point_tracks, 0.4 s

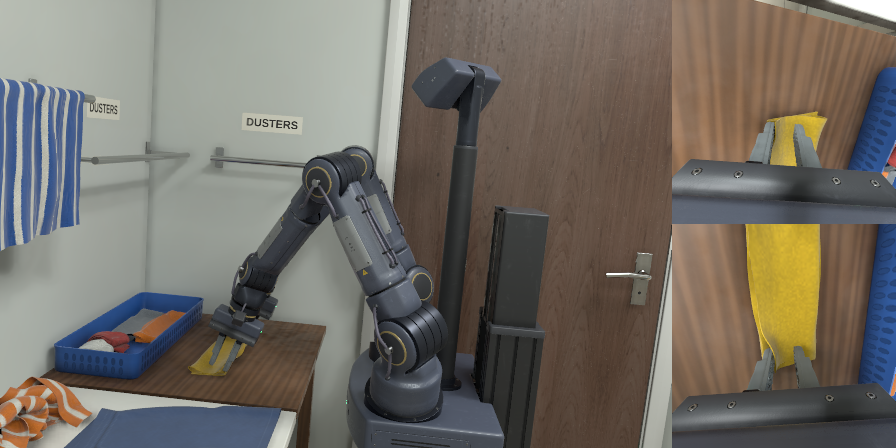R -249 286 1632, -40 90 15, -91 -41 3, 24. L -262 314 1425, -41 90 15, -91 -42 3, 24. Base. Camera 552, 8 -99 -13
0: (257.0, 291.9, 1.614)
1: (246.9, 336.4, 1.631)
2: (231.6, 329.4, 1.632)
10: (240.0, 314.7, 1.407)
11: (210.9, 357.1, 1.425)
12: (228.4, 365.3, 1.424)
base: (0.000, 0.000, 0.000)

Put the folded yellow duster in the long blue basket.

0: (254.3, 284.5, 1.611)
1: (250.0, 330.3, 1.627)
2: (234.5, 324.7, 1.633)
10: (234.2, 305.8, 1.403)
11: (212.0, 351.6, 1.426)
12: (229.8, 358.0, 1.419)
